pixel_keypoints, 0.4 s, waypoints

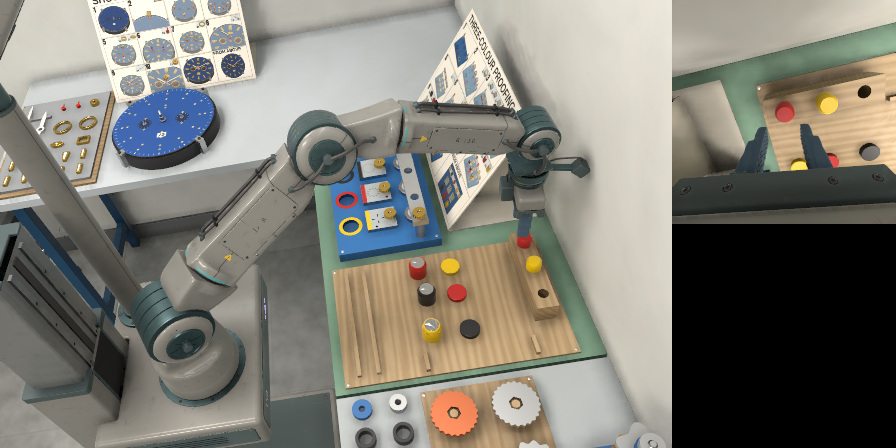R 354 -5 1167, 14 65 75, -4 76 -65, 37. Base. Camera 1037, -14 -64 -75

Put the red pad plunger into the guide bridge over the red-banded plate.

R694437506685485505690519506 B500500500
